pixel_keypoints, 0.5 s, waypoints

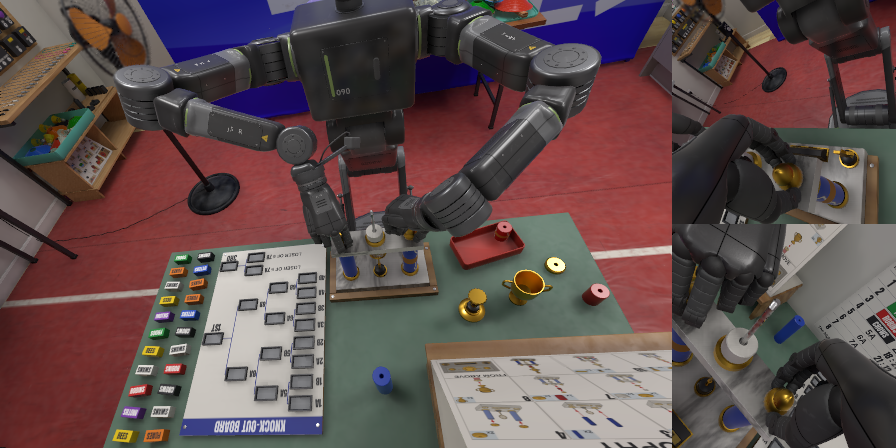R 9 32 694, 18 57 80, 32 74 -59, 21, tips 15 28 124, 24 64 126, 6 63 125, -10 40 63, -21 39 57. L 158 17 672, 19 58 80, 62 56 -55, 21, tips 14 -29 125, 24 -65 125, 6 -65 126, -10 -40 63, -21 -39 57. Base. Camera 1641, -18 -58 -80

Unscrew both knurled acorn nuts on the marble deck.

R493469499498517489508523508t501516495i498490497m500493497r500500496l500501496 L574455499579510511567509488t503480494i499509497m500511496r500500495l500499497 B500500500
